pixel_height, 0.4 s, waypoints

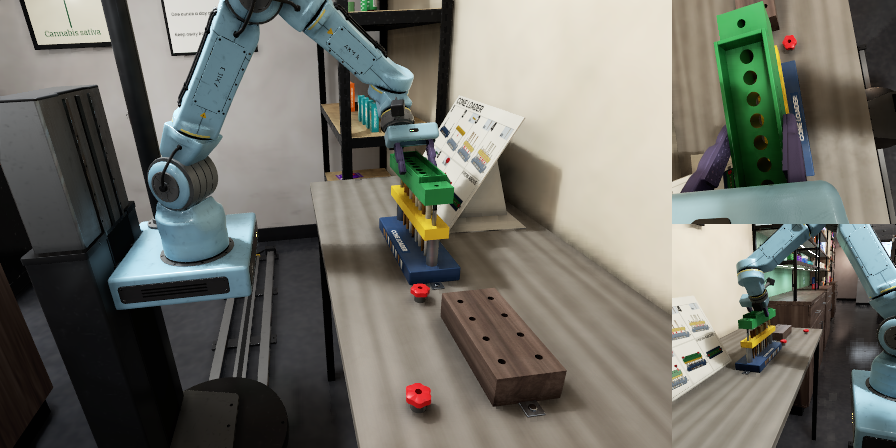R 129 236 801, 9 78 -62, -99 1 -12, 52. Base. Camera 428, -2 40 91, 100 4 0

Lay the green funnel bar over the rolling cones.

R404171184500500500490 B500500500
